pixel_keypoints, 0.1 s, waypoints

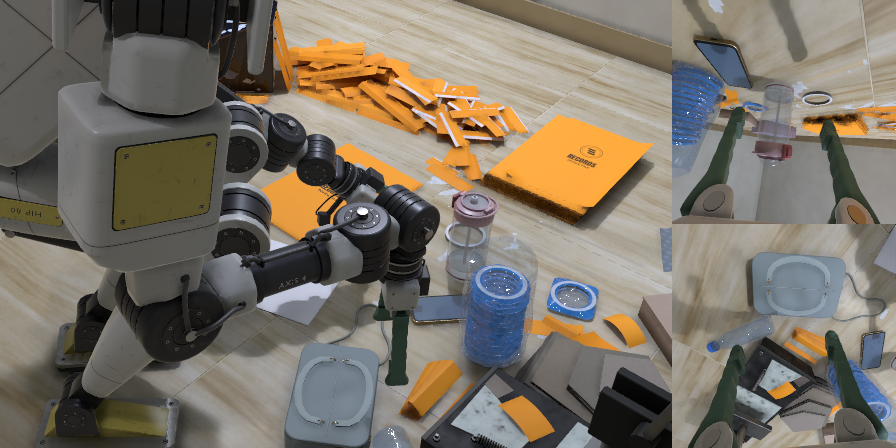R 85 189 1351, -4 79 61, -9 -61 79, 124. L 150 -3 1733, 75 47 47, -9 -63 77, 118. Camera 1177, 3 -79 -61

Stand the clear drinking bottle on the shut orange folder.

R559593500560731500547631500 L537453499578467497587530495
